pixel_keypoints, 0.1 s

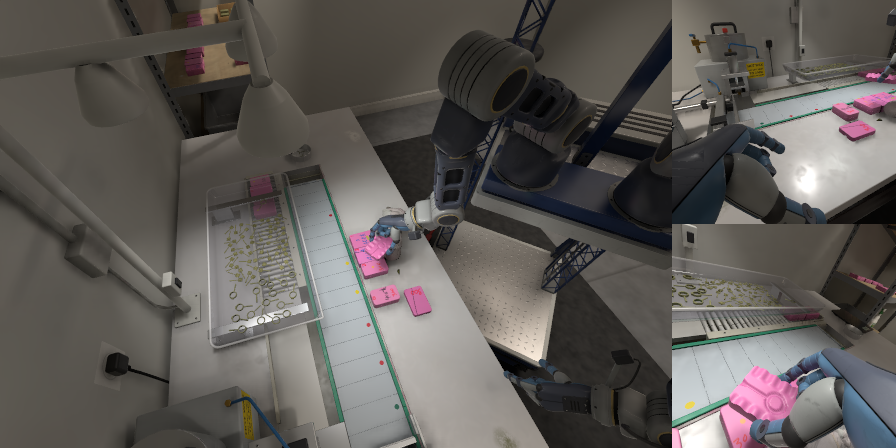R 123 57 862, -28 81 52, -71 -54 46, 30, tips 12 9 104, 12 67 105, 5 38 53, -9 36 47. L 403 308 659, -15 -10 98, 96 -24 12, 48, tips 12 2 105, 13 -81 105, 5 -36 62, -8 -34 55. Camera 839, -5 -61 -79

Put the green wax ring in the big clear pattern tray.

R554455539542512542533501534t500513499i501487498m500500500r500500500 L740773500703707500673723499t500500500i500500500m500500500r500500500
